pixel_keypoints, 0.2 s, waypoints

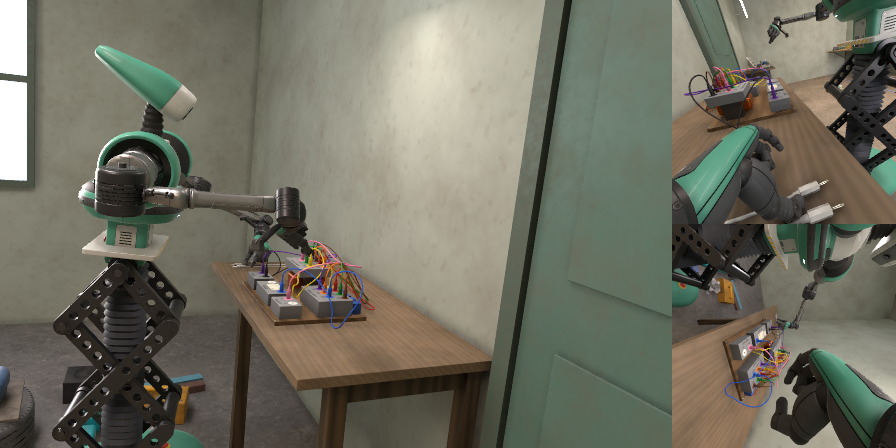R -81 66 1321, 47 63 62, -59 -29 75, 10, tips 17 30 106, 17 65 108, 6 43 74, -10 40 66, -21 39 60. L -340 156 2101, -41 87 -27, -49 4 87, 46, tips 16 -5 122, 15 -89 123, 7 -44 74, -9 -40 66, -22 -39 60. Base. Camera 545, 9 -98 -16

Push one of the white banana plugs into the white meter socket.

R440492500471543498462536502t500499500i500500499m500500500r500500499l500500500 L428521491411562489416563493t497500500m500500500r500501500l500500500 B500500500
